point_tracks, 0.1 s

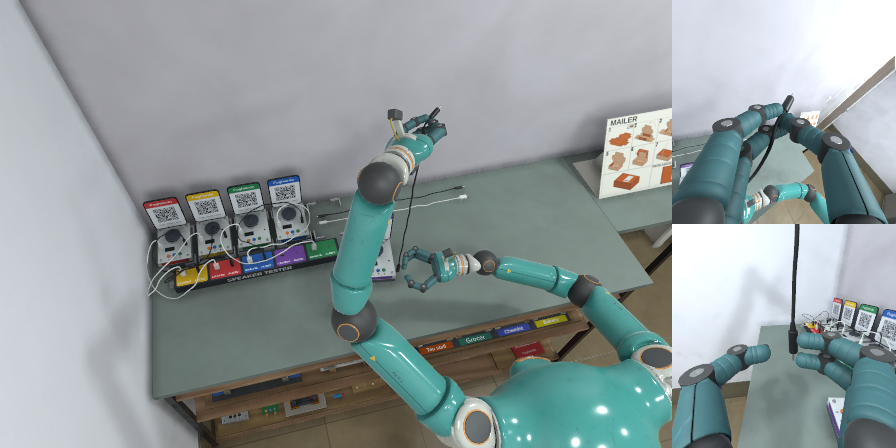R 186 132 1317, -99 10 -6, -11 -82 56, 25, tips 0 -21 130, 12 21 131, -12 21 131. L 186 -198 937, 49 -56 67, 81 1 -58, 0, tips 0 4 144, 12 -9 147, -12 -1 145. Base. Camera 1388, -1 -59 -80
0: (444.0, 265.9, 1.324)
1: (403.3, 277.3, 1.304)
2: (400.3, 263.3, 1.330)
3: (0.000, -0.021, 0.130)
4: (0.012, 0.021, 0.131)
5: (-0.012, 0.021, 0.131)
10: (405.0, 151.0, 0.857)
11: (433.2, 122.8, 0.932)
12: (423.8, 124.0, 0.943)
13: (0.000, 0.004, 0.144)
14: (0.012, -0.009, 0.147)
15: (-0.012, -0.001, 0.145)
base: (0.000, 0.000, 0.000)

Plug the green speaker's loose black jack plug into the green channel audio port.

0: (443.0, 265.7, 1.324)
1: (402.4, 277.1, 1.305)
2: (399.4, 263.1, 1.331)
10: (405.0, 151.0, 0.857)
11: (433.2, 122.8, 0.931)
12: (423.8, 124.0, 0.943)
13: (0.000, -0.015, 0.134)
14: (0.012, 0.008, 0.139)
15: (-0.012, 0.012, 0.138)
